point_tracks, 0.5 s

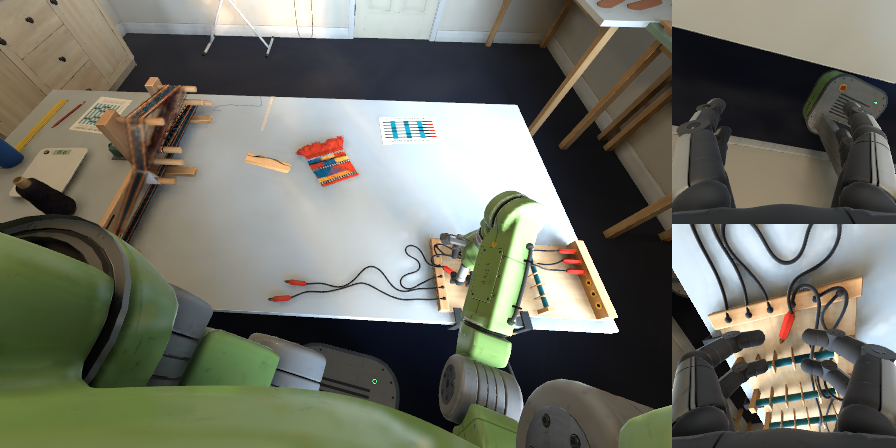R 323 115 708, 0 51 86, 26 -83 50, 36, tips 18 -26 131, 18 26 131, -18 26 131, -18 -26 131. L -470 237 614, 0 51 86, 99 -13 7, 126, tips 18 74 147, 18 -74 147, -18 -74 147, -18 74 147. Base. Camera 1470, 0 -51 -86
0: (479.8, 247.1, 0.605)
1: (458.5, 277.3, 0.694)
2: (459.2, 257.7, 0.722)
3: (0.018, -0.026, 0.131)
4: (0.018, 0.026, 0.131)
5: (-0.018, 0.026, 0.131)
6: (-0.018, -0.026, 0.131)
10: (85.3, 316.4, 0.511)
11: (160.8, 322.8, 0.620)
12: (93.2, 332.8, 0.609)
13: (0.018, 0.074, 0.147)
14: (0.018, -0.074, 0.147)
15: (-0.018, -0.074, 0.147)
16: (-0.018, 0.074, 0.147)
base: (0.000, 0.000, 0.000)

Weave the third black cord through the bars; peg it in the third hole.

0: (484.1, 250.7, 0.621)
1: (456.6, 280.3, 0.707)
2: (453.8, 257.7, 0.740)
3: (0.018, -0.030, 0.131)
4: (0.018, 0.030, 0.131)
5: (-0.018, 0.030, 0.131)
6: (-0.018, -0.030, 0.131)
10: (85.1, 316.5, 0.511)
11: (160.7, 322.9, 0.620)
12: (93.1, 332.9, 0.609)
